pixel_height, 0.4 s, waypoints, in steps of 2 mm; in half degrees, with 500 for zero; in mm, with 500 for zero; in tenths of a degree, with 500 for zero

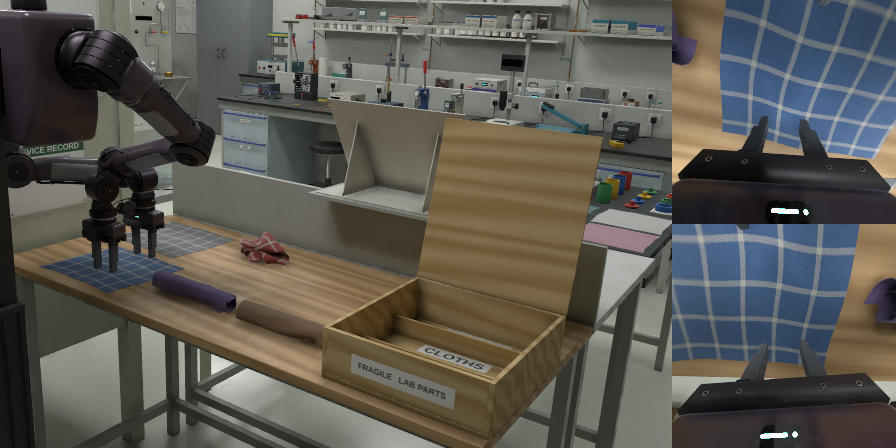R -578 651 1780, 0 100 0, 88 0 -47, 44. L -509 652 1910, 0 100 0, -88 0 47, 44. Base. Camera 1544, 1 28 96, 100 -4 0

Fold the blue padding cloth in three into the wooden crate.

R100269438500519500500 L147256437500519500500 B500500500
